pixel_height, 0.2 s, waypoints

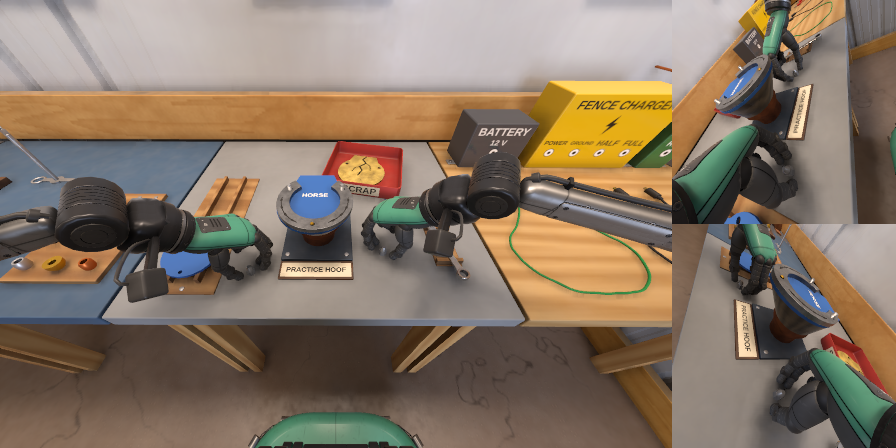R 94 357 268, -1 100 0, -79 -1 62, 28, tips 15 25 124, 23 69 125, 6 68 125, -10 40 66, -21 39 60. L -158 357 222, 0 100 1, -79 1 -62, 28, tips 15 -26 124, 24 -68 126, 6 -68 125, -10 -40 66, -21 -39 60. Base. Head 0 34. Camera 372, 0 73 68, 100 0 0

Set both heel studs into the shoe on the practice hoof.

R382248012500500500493t500505500i500496500m500496500r500500500l501500500 L249267015500500500491t500495500i500506500m500505500r500500500l500500500 B500500500
